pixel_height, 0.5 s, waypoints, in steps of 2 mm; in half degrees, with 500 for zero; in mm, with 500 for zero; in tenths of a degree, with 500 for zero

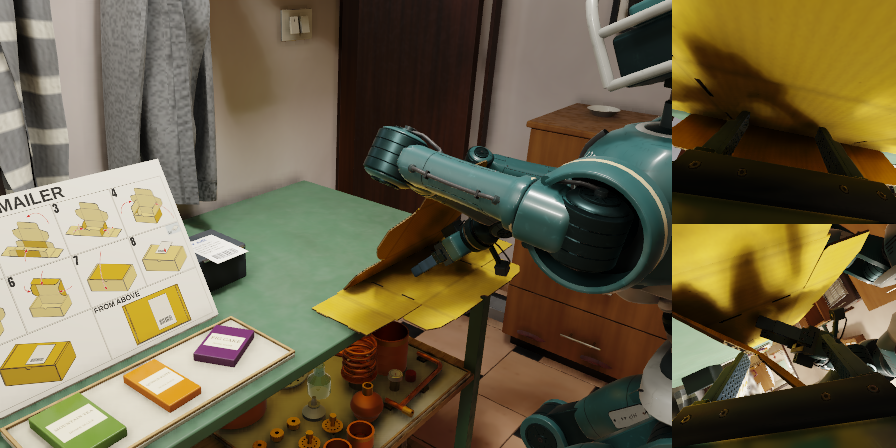R 280 522 1266, -32 43 -84, 86 -24 -45, 96. L 213 580 1195, -53 70 48, -67 0 -74, 88. Base. Camera 1359, 1 38 92, 100 -2 0

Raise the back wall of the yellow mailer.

R430207426448534435468 L430267383498500497500 B500500500
